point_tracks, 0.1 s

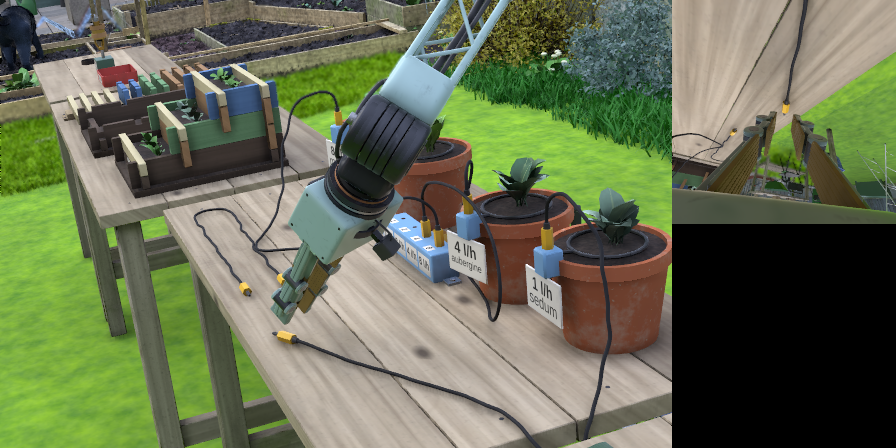R -59 111 1519, -36 63 69, -67 34 -66, 30. Base. Camera 686, -12 -93 -34
0: (323.1, 248.7, 1.437)
1: (305.9, 293.4, 1.535)
2: (282.1, 306.7, 1.503)
base: (0.000, 0.000, 0.000)

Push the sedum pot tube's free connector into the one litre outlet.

0: (325.0, 250.2, 1.438)
1: (306.6, 294.9, 1.537)
2: (282.9, 308.0, 1.503)
